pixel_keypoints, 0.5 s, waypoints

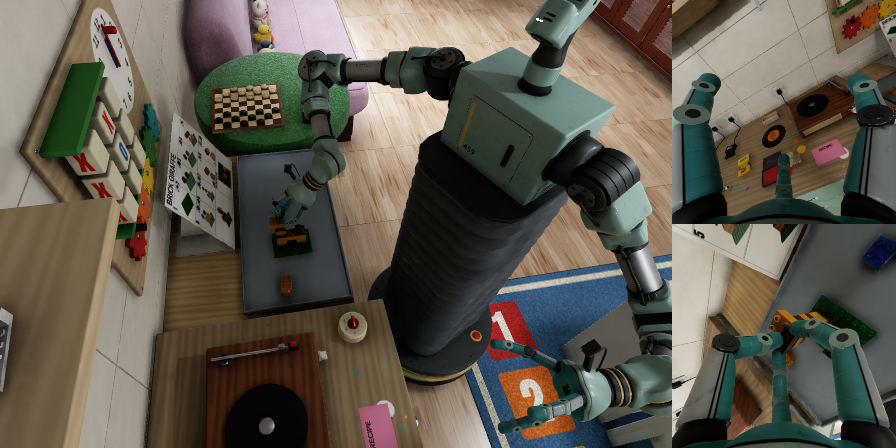R -167 -27 1220, -62 60 51, 76 30 57, 18, tips 0 -10 140, 21 4 144, -20 4 143. L 293 282 661, -100 6 0, -5 -82 57, 142, tips 0 82 147, 71 -41 147, -71 -41 147. Base. Camera 1138, 3 -60 -80

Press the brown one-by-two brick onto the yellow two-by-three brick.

R469453512444488515450492509t500511492i466489479m531490480 L745744500660679500689834500 B500500500
